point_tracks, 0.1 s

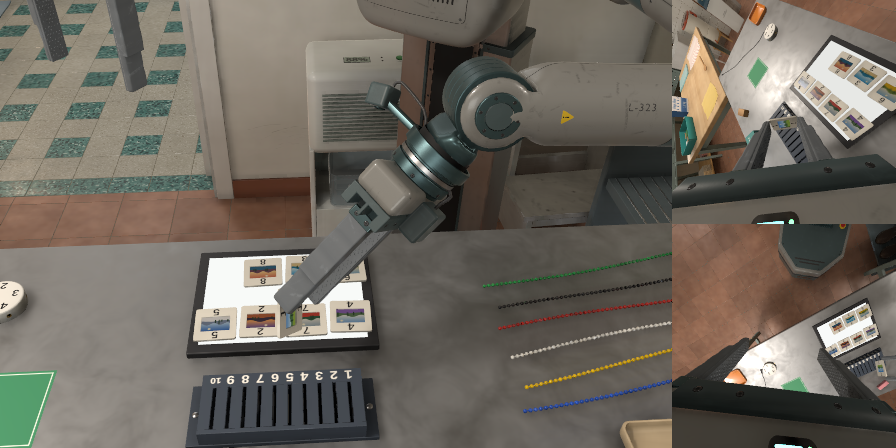R -285 -189 776, 0 77 64, 83 36 -43, 128. L -33 70 671, -65 69 32, 40 -4 91, 49. Camera 612, 0 -77 -64
0: (66.0, -42.9, 0.699)
1: (52.5, 46.8, 0.808)
2: (136.8, 78.3, 0.744)
10: (382.5, 209.9, 0.632)
11: (317.5, 287.3, 0.702)
12: (286.9, 296.9, 0.639)

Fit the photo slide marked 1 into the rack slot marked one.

0: (66.1, -42.7, 0.699)
1: (52.6, 47.0, 0.808)
2: (136.9, 78.5, 0.744)
10: (415.5, 232.9, 0.613)
11: (336.2, 298.0, 0.686)
12: (320.6, 323.5, 0.626)
